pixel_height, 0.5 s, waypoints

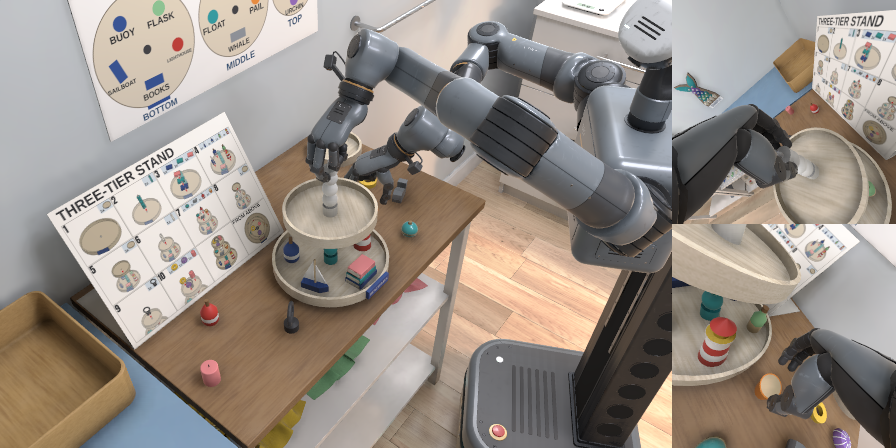R 75 899 1067, 0 100 0, -98 0 21, 49, tips 17 14 124, 26 79 125, 6 80 124, -13 40 67. L -15 703 921, 0 100 -1, 60 0 80, 22, tips 17 -27 124, 25 -65 125, 6 -67 125, -13 -40 65. Base. Camera 970, 0 68 74, 100 0 0

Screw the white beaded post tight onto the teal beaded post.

R368196071500500500501t500500500i500500500r500500500 L328166268501633500485t501481494i499509497m500509496r500500495 B500500500
